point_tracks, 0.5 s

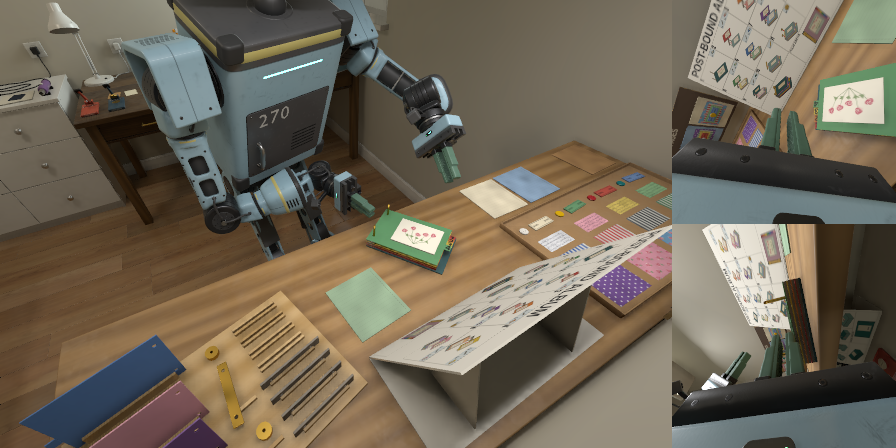R 89 -36 844, 64 53 -55, 2 71 70, 7. L 259 -108 707, 26 94 -22, -49 32 81, 10. Base. Camera 600, -3 -73 -69
0: (339.1, 188.6, 0.911)
1: (368.5, 206.0, 0.835)
2: (368.0, 213.3, 0.854)
10: (433.1, 128.0, 0.734)
11: (445.2, 177.7, 0.720)
12: (455.8, 171.7, 0.695)
base: (0.000, 0.000, 0.000)

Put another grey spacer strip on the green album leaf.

0: (314.7, 206.3, 0.776)
1: (354.4, 233.4, 0.739)
2: (350.2, 240.7, 0.768)
10: (433.0, 128.0, 0.734)
11: (445.1, 177.8, 0.720)
12: (455.7, 171.8, 0.695)
